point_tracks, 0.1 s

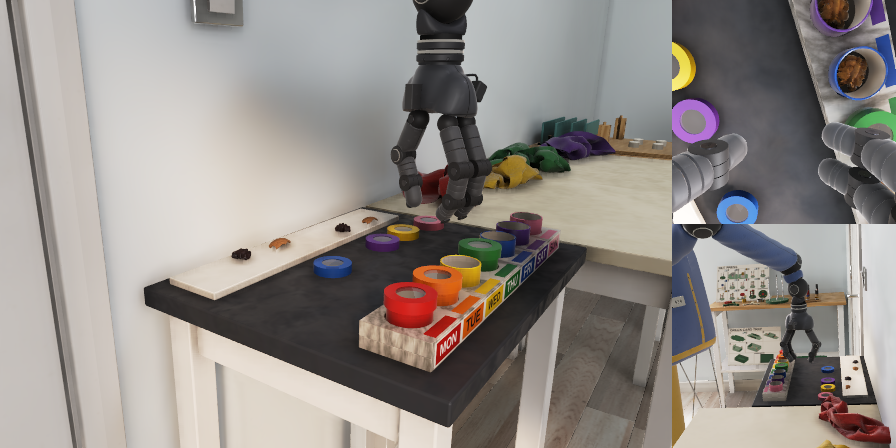R 132 -34 749, 0 96 27, 53 23 -82, 56, tips 0 -40 176, 15 38 178, -15 39 178. Camera 274, 1 -96 -28
0: (436.4, 108.1, 0.716)
1: (414.0, 192.7, 0.780)
2: (451.5, 203.5, 0.717)
3: (0.000, -0.040, 0.176)
4: (0.015, 0.038, 0.178)
5: (-0.015, 0.039, 0.178)

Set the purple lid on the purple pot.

0: (410.6, 108.8, 0.756)
1: (391.7, 188.6, 0.822)
2: (423.7, 199.5, 0.757)
